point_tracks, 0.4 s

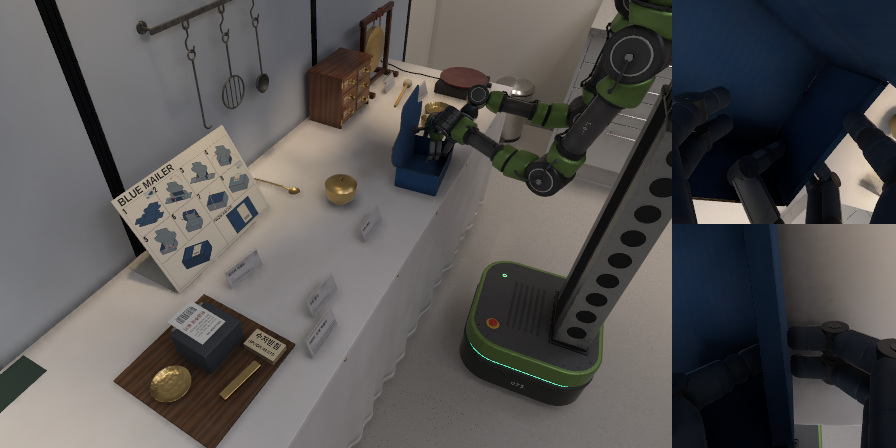R 394 -257 1750, -30 62 73, 41 -61 68, 6, tips 0 -13 130, 12 10 128, -12 10 128. L 331 -272 1692, -6 48 88, -10 -88 47, 86, tips 0 56 145, 12 -47 146, -12 -47 146. Base. Camera 1006, 1 -74 -67
0: (457.3, 128.8, 1.663)
1: (440.7, 155.3, 1.741)
2: (442.5, 151.7, 1.759)
3: (0.000, -0.013, 0.130)
4: (0.012, 0.010, 0.128)
5: (-0.012, 0.010, 0.128)
10: (435.7, 124.8, 1.587)
11: (424.7, 135.3, 1.717)
12: (430.3, 159.0, 1.667)
13: (0.000, 0.056, 0.145)
14: (0.012, -0.047, 0.146)
15: (-0.012, -0.047, 0.146)
base: (0.000, 0.000, 0.000)

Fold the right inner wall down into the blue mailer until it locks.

0: (457.0, 127.8, 1.661)
1: (439.5, 155.9, 1.732)
2: (442.8, 149.4, 1.764)
3: (0.000, -0.027, 0.128)
4: (0.012, 0.023, 0.129)
5: (-0.012, 0.024, 0.129)
10: (437.3, 111.5, 1.552)
11: (427.5, 129.6, 1.673)
12: (432.7, 146.4, 1.627)
13: (0.000, 0.037, 0.145)
15: (-0.012, -0.047, 0.147)
